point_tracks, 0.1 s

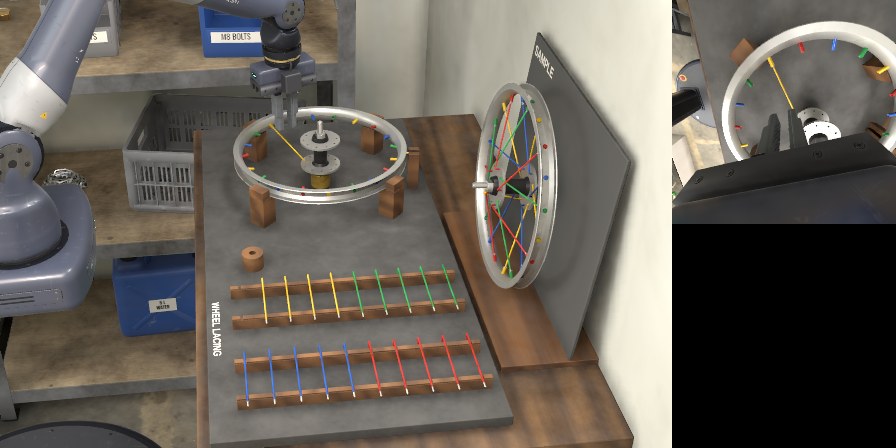R -93 -189 1892, 2 83 55, 89 -27 38, 14. Base. Camera 1036, 0 -83 -56
0: (281.5, 60.5, 1.826)
1: (276.2, 122.5, 1.886)
2: (293.0, 118.2, 1.899)
base: (0.000, 0.000, 0.000)

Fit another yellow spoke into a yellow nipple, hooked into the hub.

0: (276.6, 63.2, 1.775)
1: (272.2, 125.0, 1.842)
2: (291.1, 122.7, 1.845)
